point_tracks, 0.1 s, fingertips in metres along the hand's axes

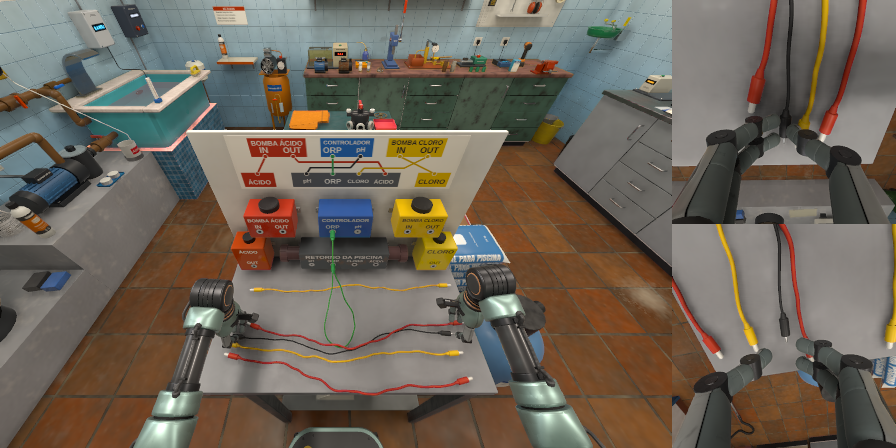R 345 289 682, 7 70 71, 14 -71 69, 25, tips 0 -22 146, 12 21 147, -12 21 146. L -293 321 708, -7 70 71, -7 71 -70, 6, tips 0 11 145, 12 -12 146, -12 -11 146. Base. Head 0 46. Camera 762, 0 -70 -72
0: (470.9, 305.5, 0.597)
1: (458.7, 333.4, 0.666)
2: (455.3, 317.3, 0.698)
3 thumb: (0.000, -0.022, 0.146)
4 index: (0.012, 0.021, 0.147)
5 middle: (-0.012, 0.021, 0.146)
10: (224.8, 315.1, 0.622)
11: (233.7, 337.0, 0.699)
12: (236.8, 328.0, 0.717)
13 thumb: (0.000, 0.011, 0.145)
14 index: (0.012, -0.012, 0.146)
15 middle: (-0.012, -0.011, 0.146)
base: (0.000, 0.000, 0.000)
head: (0.002, 0.799)

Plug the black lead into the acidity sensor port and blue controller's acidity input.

0: (471.0, 305.5, 0.597)
1: (458.7, 333.3, 0.667)
2: (455.3, 317.3, 0.698)
5 middle: (-0.012, 0.020, 0.146)
10: (225.8, 316.3, 0.627)
11: (234.8, 336.9, 0.706)
12: (237.2, 329.9, 0.720)
13 thumb: (0.000, 0.008, 0.144)
14 index: (0.012, -0.010, 0.146)
15 middle: (-0.012, -0.009, 0.146)
